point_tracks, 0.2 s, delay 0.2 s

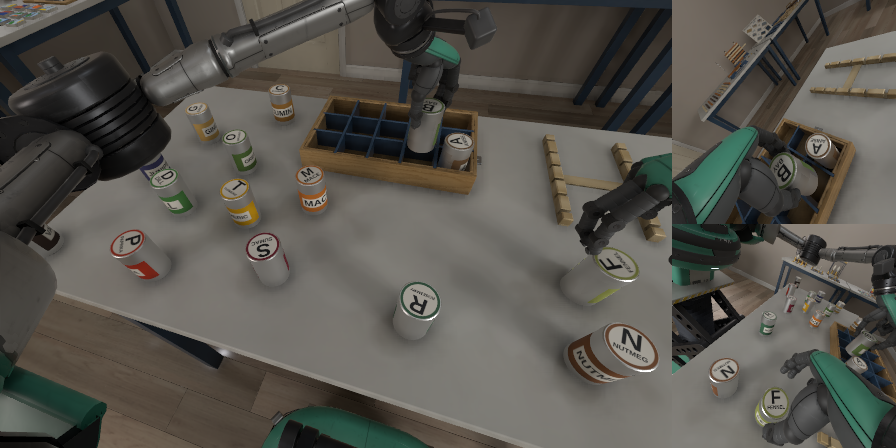R 354 29 348, -4 80 60, -96 -20 20, 74, tips 15 2 124, 24 91 126, 6 92 125, -10 41 66, -21 39 60. L 156 -190 501, 5 60 80, -73 57 -38, 43, tips 15 -16 124, 24 -74 126, 7 -75 125, -10 -43 56, -22 -42 51. Base. Head 17 43. Camera 1245, -5 -61 -79
0: (718.7, 151.3, 0.276)
1: (683.2, 256.1, 0.338)
2: (590.2, 239.2, 0.357)
3: (0.015, 0.002, 0.124)
4: (0.024, 0.091, 0.126)
5: (0.006, 0.092, 0.125)
6: (-0.010, 0.041, 0.066)
7: (-0.021, 0.039, 0.060)
10: (444.1, 32.5, 0.405)
11: (415.4, 119.5, 0.489)
12: (438.1, 103.6, 0.513)
13: (0.015, -0.016, 0.124)
14: (0.024, -0.074, 0.126)
15: (0.007, -0.075, 0.125)
16: (-0.010, -0.043, 0.056)
17: (-0.022, -0.042, 0.051)
base: (0.000, 0.000, 0.000)
head: (0.298, 0.751)

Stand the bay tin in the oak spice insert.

0: (718.6, 151.3, 0.276)
1: (683.5, 256.1, 0.338)
2: (590.0, 239.1, 0.357)
5: (0.006, 0.091, 0.125)
10: (435.3, 73.7, 0.450)
11: (413.0, 145.1, 0.536)
12: (429.2, 132.9, 0.555)
13: (0.016, -0.031, 0.122)
14: (0.023, -0.066, 0.124)
15: (0.006, -0.066, 0.123)
head: (0.296, 0.748)
